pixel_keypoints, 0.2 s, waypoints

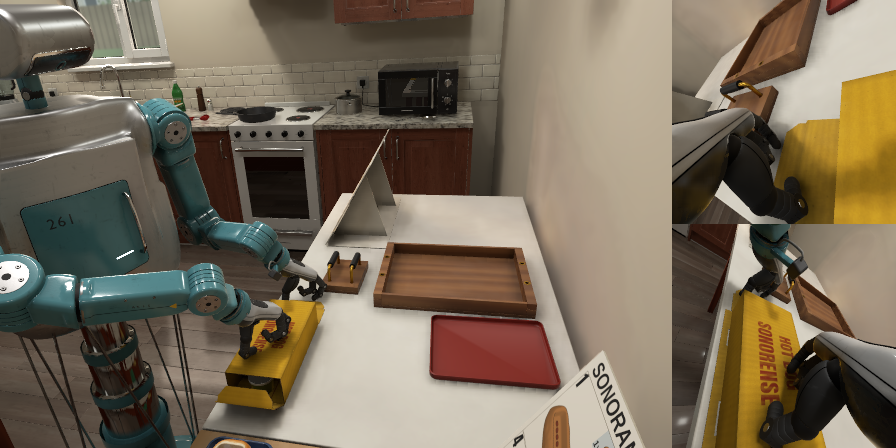R -138 250 952, 7 91 41, 74 -33 59, 28, tips 16 17 107, 16 76 107, 6 43 74. L -81 203 1193, 0 93 37, -85 19 -49, 28, tips 16 -17 107, 16 -77 107, 6 -44 75. Base. Camera 670, -7 -91 -41

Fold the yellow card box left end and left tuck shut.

R423616503419701500441682504t499499500i499503502m500500500 L466558495459626495475618495t500500500i500500500m501500500 B500500500
